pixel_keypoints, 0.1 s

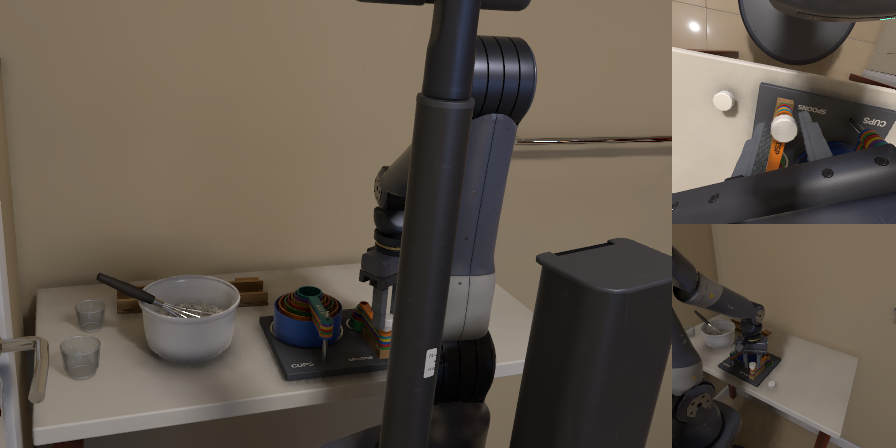R 85 154 1227, -7 94 34, -68 20 -71, 35. Base. Camera 1491, 7 -94 -35

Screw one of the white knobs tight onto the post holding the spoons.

R557537500552627505547648495
